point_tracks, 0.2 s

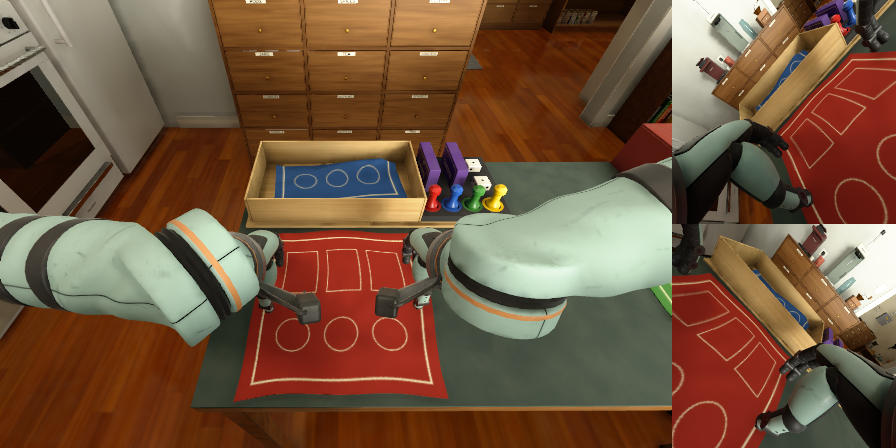R 105 73 411, 0 65 76, 0 -76 65, 54, tips 13 6 104, 18 73 105, 3 73 105. L -85 77 407, 0 65 76, -1 76 -65, 54, tips 13 -6 105, 18 -73 105, 3 -73 105. Base. Head 0 28. Camera 403, 0 -67 -75
0: (436.0, 218.3, 0.321)
1: (418.3, 303.3, 0.387)
2: (409.1, 254.9, 0.436)
3: (0.013, 0.006, 0.104)
4: (0.018, 0.073, 0.105)
5: (0.003, 0.073, 0.105)
10: (252.5, 221.4, 0.316)
11: (267.1, 306.8, 0.383)
12: (274.9, 257.5, 0.432)
13: (0.013, -0.006, 0.105)
14: (0.018, -0.073, 0.105)
15: (0.003, -0.073, 0.105)
base: (0.000, 0.000, 0.000)
head: (0.002, 0.488)

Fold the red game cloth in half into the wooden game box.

0: (431.0, 232.7, 0.337)
1: (414.9, 312.0, 0.403)
2: (406.4, 264.4, 0.452)
10: (256.3, 235.2, 0.332)
11: (269.5, 315.0, 0.399)
12: (276.9, 266.6, 0.447)
13: (0.013, -0.005, 0.104)
14: (0.018, -0.072, 0.105)
